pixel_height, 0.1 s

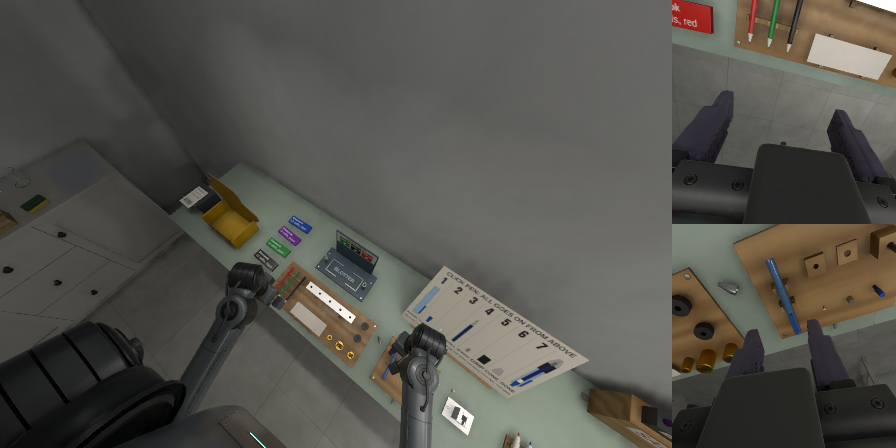R 207 852 -7, -14 97 -17, 70 -3 -71, 44. L -222 758 167, 0 100 0, 84 0 -55, 94. Base. Camera 969, 0 86 50, 100 0 0

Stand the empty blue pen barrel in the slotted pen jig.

R397357089498486505484 L268295211 B500500500
